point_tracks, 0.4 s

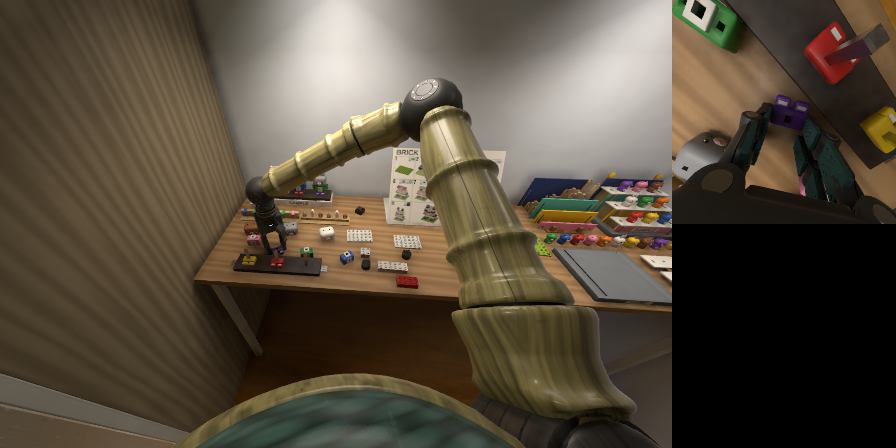R -220 76 817, 1 75 66, -89 30 -33, 39. Base. Head -16 41. Camera 1376, 0 -75 -66
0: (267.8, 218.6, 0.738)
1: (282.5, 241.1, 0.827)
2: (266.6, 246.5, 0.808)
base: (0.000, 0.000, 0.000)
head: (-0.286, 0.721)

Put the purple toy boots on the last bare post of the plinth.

0: (267.4, 216.5, 0.733)
1: (280.6, 239.9, 0.820)
2: (267.8, 244.2, 0.804)
head: (-0.283, 0.721)
